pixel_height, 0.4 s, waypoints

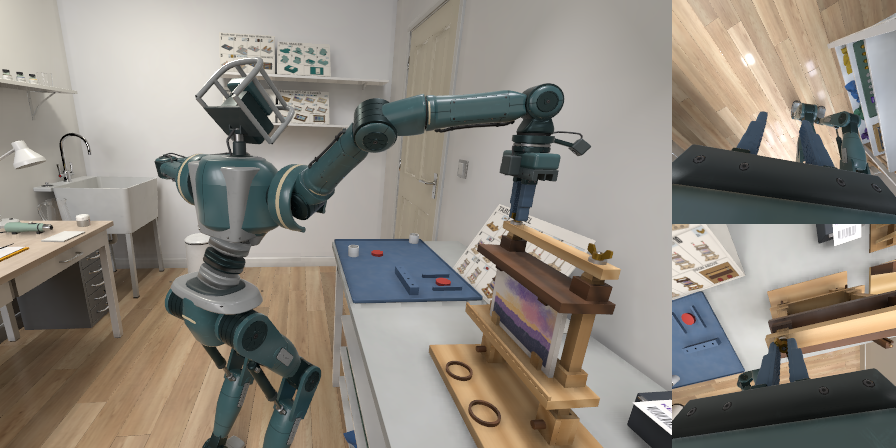R 371 152 648, 0 100 0, 6 0 -100, 12. L -386 348 1436, 0 100 -1, 82 0 -57, 46. Base. Camera 514, 1 28 96, 100 -3 0

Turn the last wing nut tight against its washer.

R518212362500600500488 L245206166 B500500500
